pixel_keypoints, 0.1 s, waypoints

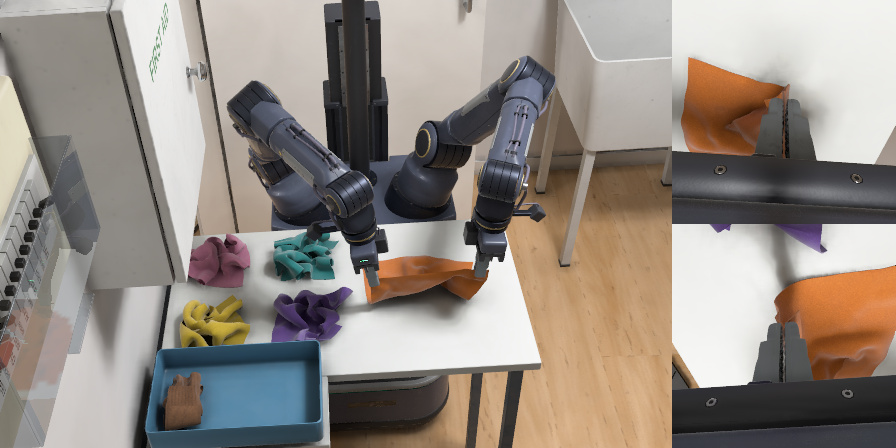R 74 108 1685, 22 73 65, -3 -66 75, 2. L 286 90 1684, -5 75 66, 3 66 -75, 2. Base. Camera 2169, -5 -75 -66

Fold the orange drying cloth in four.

R530498500536570502537561500 L641486500642558502640549499 B500500500
